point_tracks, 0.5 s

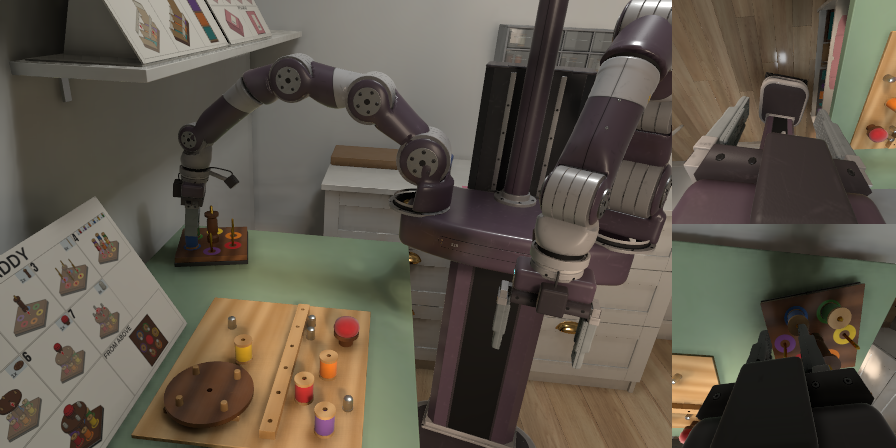R -350 6 1194, -16 91 39, -16 -41 90, 40. L 280 170 686, -4 91 41, -93 -18 31, 94. Base. Camera 1377, 4 -91 -41
0: (193.6, 179.1, 1.148)
1: (189.8, 230.9, 1.167)
2: (192.3, 220.6, 1.221)
10: (554.3, 269.7, 0.638)
11: (493.3, 334.7, 0.704)
12: (579.9, 355.5, 0.669)
base: (0.000, 0.000, 0.000)

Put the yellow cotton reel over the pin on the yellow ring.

0: (205.9, 192.3, 1.042)
1: (199.5, 249.4, 1.059)
2: (206.0, 236.2, 1.120)
10: (555.0, 270.0, 0.637)
11: (493.7, 335.0, 0.704)
12: (580.4, 355.9, 0.668)
